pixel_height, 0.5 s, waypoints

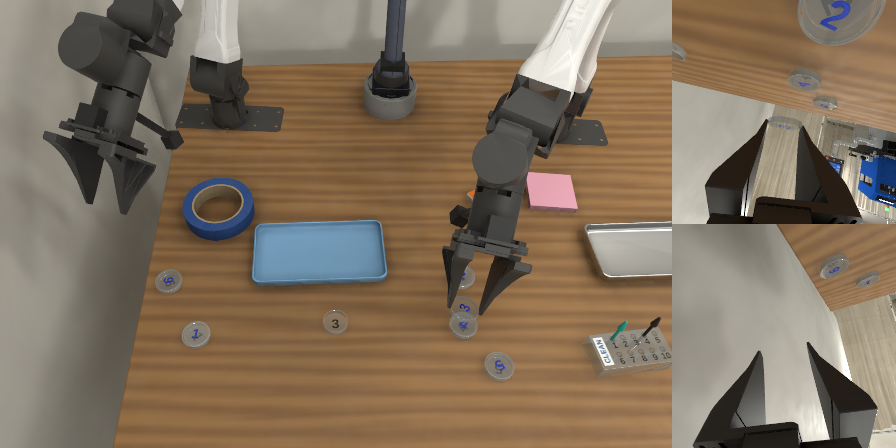R -316 585 505, -27 58 -77, 94 -1 -34, 53. L 170 632 371, -22 60 -77, 98 10 -20, 38. Camera 702, 0 78 62, 100 0 0

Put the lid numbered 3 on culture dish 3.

R108200117500500500500 L367306058513555505498
